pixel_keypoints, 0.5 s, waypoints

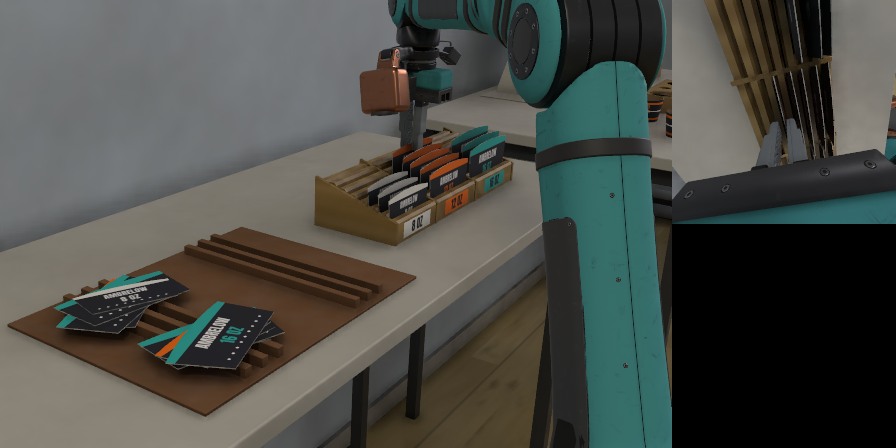R 124 -135 1344, -3 94 34, 83 21 -52, 10. Camera 430, 2 -94 -34

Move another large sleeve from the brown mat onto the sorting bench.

R553255412541372416558377415
